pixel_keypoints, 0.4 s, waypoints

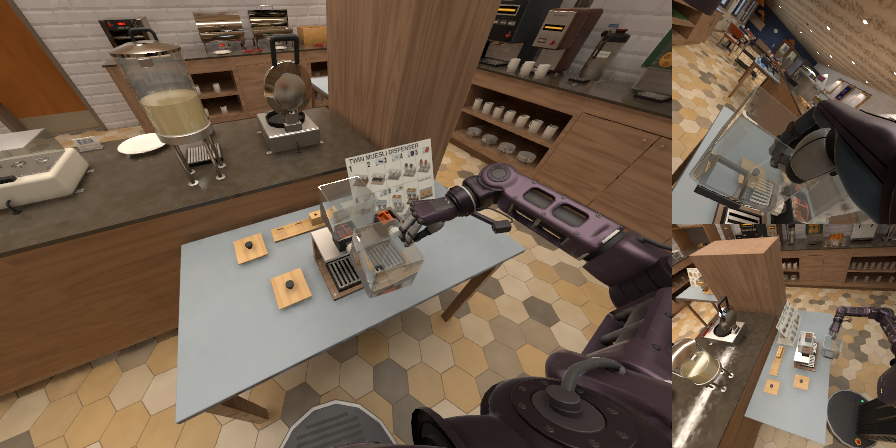R 158 37 492, -42 70 58, -88 -16 -44, 0, tips 12 33 103, 19 42 105, 6 43 104, -9 36 47, -18 35 43. Base. Head -14 46. Camera 713, 0 -70 -72

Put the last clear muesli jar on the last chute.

R652422502608481529601475542t508535477i494478487m497480486r500500500l500500500 B500500500 E501500
